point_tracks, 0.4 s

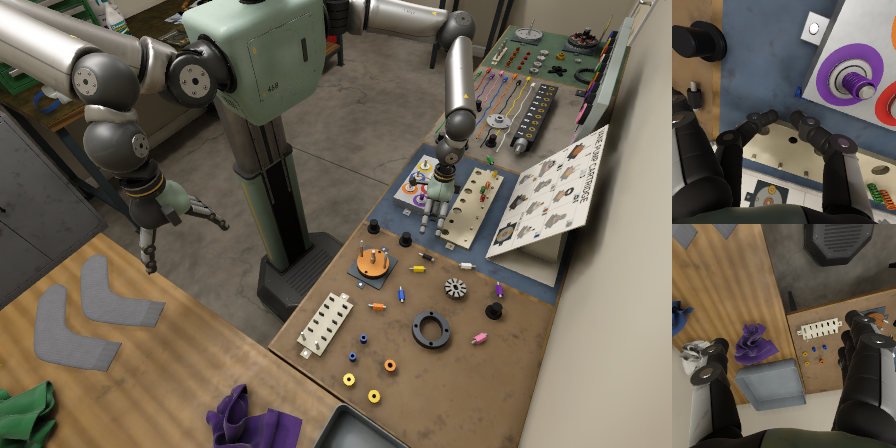R -291 33 661, 6 62 79, 68 -60 42, 126, tips 0 -75 145, 23 74 147, 0 74 147, -23 74 147. L 315 -32 1100, 2 71 70, 33 -66 67, 12, tips 0 16 145, 23 -102 130, 0 -14 147, -23 -102 129. Base. Camera 1789, -6 -62 -78
0: (154.9, 198.4, 0.567)
1: (149.7, 264.8, 0.631)
2: (215.6, 217.8, 0.692)
3: (0.000, -0.075, 0.145)
4: (0.023, 0.074, 0.147)
5: (0.000, 0.074, 0.147)
6: (-0.023, 0.074, 0.147)
10: (440.7, 183.2, 1.016)
11: (433.9, 209.8, 1.111)
12: (432.5, 216.2, 1.090)
13: (0.000, 0.016, 0.145)
14: (0.023, -0.102, 0.130)
15: (0.000, -0.014, 0.147)
16: (-0.023, -0.102, 0.129)
base: (0.000, 0.000, 0.000)

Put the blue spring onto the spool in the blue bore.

0: (154.9, 198.4, 0.567)
1: (149.7, 264.9, 0.631)
2: (215.6, 217.9, 0.692)
10: (441.4, 183.1, 1.014)
11: (433.8, 208.4, 1.112)
12: (431.8, 215.0, 1.092)
13: (0.000, 0.017, 0.145)
14: (0.023, -0.103, 0.130)
